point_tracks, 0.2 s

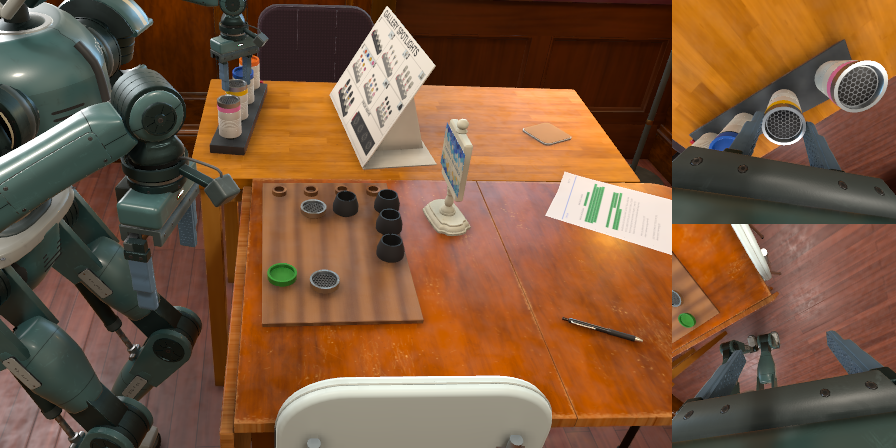R -199 50 806, -4 81 58, -20 56 -80, 110. L -252 -357 1708, -5 81 59, -74 37 -56, 54. Base. Camera 838, 5 -81 -58
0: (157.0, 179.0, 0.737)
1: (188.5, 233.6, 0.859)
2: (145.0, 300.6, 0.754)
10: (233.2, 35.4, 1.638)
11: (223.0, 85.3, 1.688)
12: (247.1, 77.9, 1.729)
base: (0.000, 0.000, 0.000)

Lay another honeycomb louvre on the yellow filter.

0: (157.1, 179.0, 0.737)
1: (188.6, 233.6, 0.859)
2: (145.1, 300.5, 0.754)
10: (233.3, 35.6, 1.639)
11: (220.9, 86.2, 1.684)
12: (249.1, 77.7, 1.734)
